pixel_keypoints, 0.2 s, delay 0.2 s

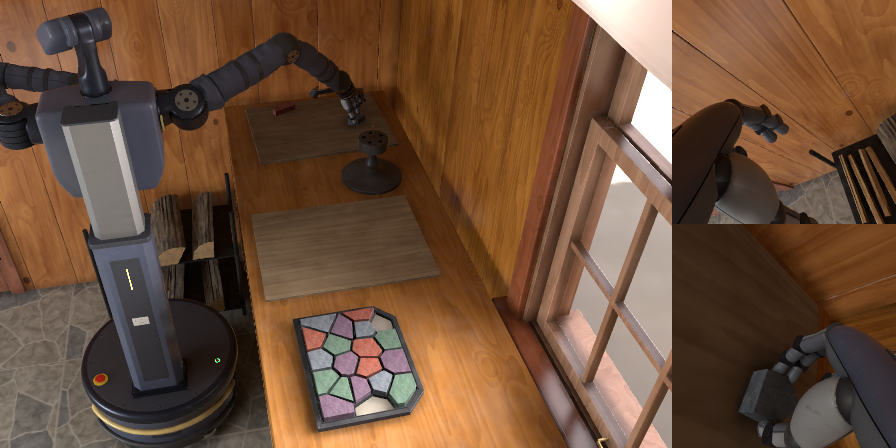R 67 -386 2455, 32 74 60, 6 -64 76, 43, tips 15 16 124, 24 73 125, 7 75 125, -10 40 61, -21 40 55. L -779 -328 2251, 0 77 64, 35 60 -72, 85, tips 15 3 125, 24 -97 125, 6 -97 126, -10 -40 66, -21 -39 59. Base. Camera 2143, 0 -76 -64

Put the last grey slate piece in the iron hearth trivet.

R502287478514335483512324479t501513498i499493499m500492498r500501496l500500497 L254300500264362498261336501t500500500i500500500m500500500r500500500l501500499 B500500500
